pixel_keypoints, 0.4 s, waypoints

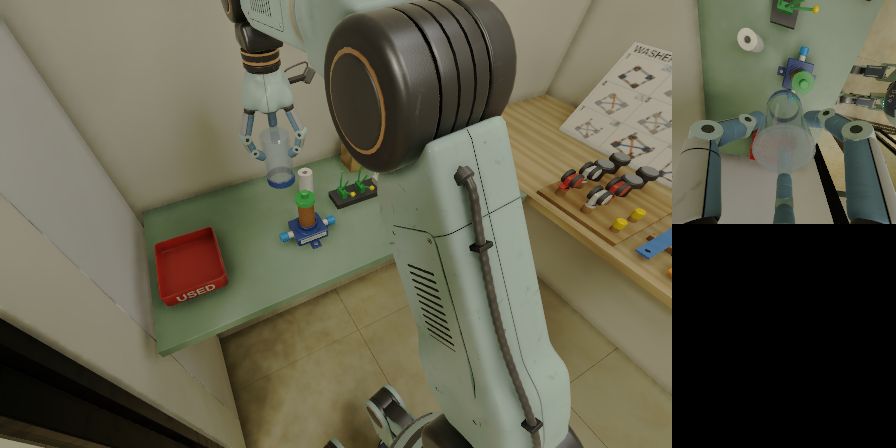R -118 -151 607, 0 68 73, 18 72 -67, 50, tips 0 -33 146, 29 17 145, -28 17 146. Camera 583, 0 -68 -73

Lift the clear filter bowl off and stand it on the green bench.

R386312560403386543401409561t500541477i456472465m543471465
